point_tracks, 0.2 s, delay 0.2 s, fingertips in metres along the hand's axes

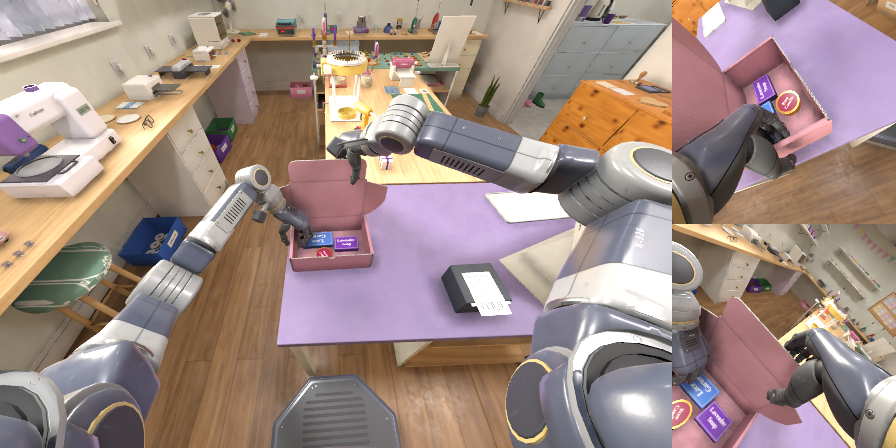R 29 -143 583, -8 49 87, -40 -81 42, 60, tips 15 9 125, 21 84 126, 4 84 125, -13 85 121, -28 87 109. L -132 59 712, -17 75 64, -98 -6 -18, 28, tips 15 -26 124, 21 -69 125, 4 -70 125, -12 -70 121, -27 -72 109. Base. Head -3 49. Camera 1428, 0 -65 -76
0: (353.0, 128.7, 0.479)
1: (352.6, 179.4, 0.566)
2: (339.7, 157.5, 0.600)
3 thumb: (0.015, 0.009, 0.125)
4 index: (0.021, 0.084, 0.126)
5 middle: (0.004, 0.084, 0.125)
6 ring: (-0.013, 0.085, 0.121)
7 little: (-0.028, 0.087, 0.109)
10: (295.4, 212.0, 0.636)
11: (285.6, 241.3, 0.707)
12: (301.1, 242.0, 0.716)
13 thumb: (0.015, -0.026, 0.124)
14 index: (0.021, -0.069, 0.125)
15 middle: (0.004, -0.070, 0.125)
16 ring: (-0.012, -0.070, 0.121)
17 little: (-0.027, -0.072, 0.109)
base: (0.000, 0.000, 0.000)
head: (-0.060, 0.861)

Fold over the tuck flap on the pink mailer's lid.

0: (353.2, 130.6, 0.482)
1: (352.6, 180.8, 0.569)
2: (339.8, 158.8, 0.603)
7 little: (-0.028, 0.086, 0.109)
10: (295.6, 212.6, 0.638)
11: (287.1, 241.7, 0.711)
12: (300.2, 242.3, 0.718)
13 thumb: (0.015, -0.028, 0.125)
14 index: (0.021, -0.065, 0.125)
15 middle: (0.004, -0.066, 0.126)
16 ring: (-0.012, -0.066, 0.121)
17 little: (-0.027, -0.068, 0.109)
